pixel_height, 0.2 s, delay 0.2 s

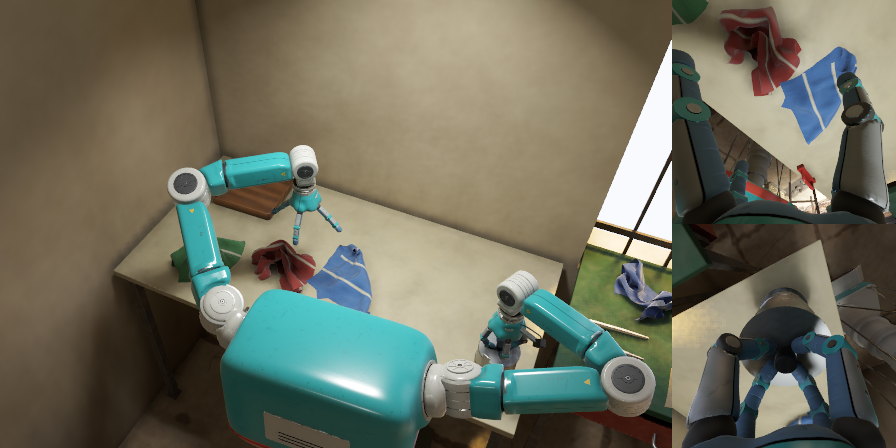R 401 1294 867, 1 100 -1, -100 1 8, 24, tips 0 -20 119, 20 0 120, 0 18 119, -17 0 119. L -81 1222 1219, 0 100 0, 36 0 93, 126, tips 0 73 123, 96 0 109, 0 -73 123, -96 0 109. Base. Camera 1460, 0 71 71, 100 0 0

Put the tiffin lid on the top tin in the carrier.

R500346166500500500535t500486505i517500506m500520506r479500506 L305222238t500500500i500500500m500501500r500500500 B500500500
